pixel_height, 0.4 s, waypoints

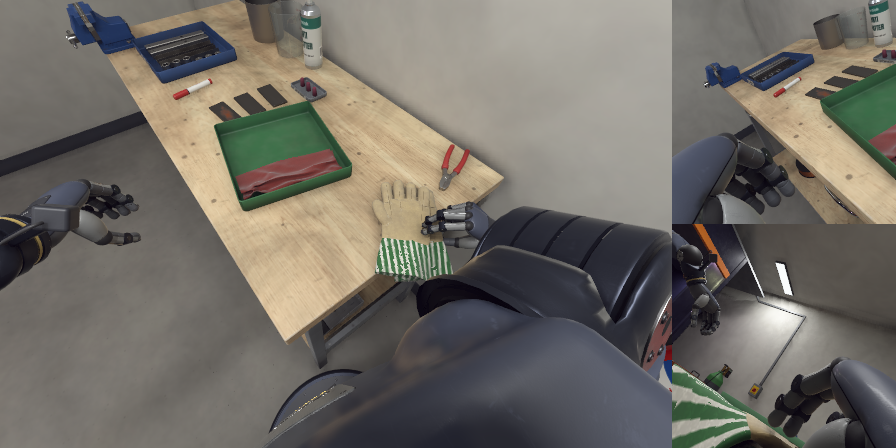R 198 505 323, -87 45 20, -44 -89 10, 28, tips 16 21 124, 24 65 125, 6 65 124, -10 40 64, -21 39 58. L -326 368 257, 20 92 33, 36 24 -90, 36, tips 15 -21 124, 21 -73 126, 4 -73 125, -13 -73 122, -28 -75 109. Camera 526, 0 82 57, 100 0 0

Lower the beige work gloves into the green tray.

R429232022500500500480t500511498i499489498m500490498r500501497l500501497 L128221158500500500499t500500500i500500500m500499500r500500500
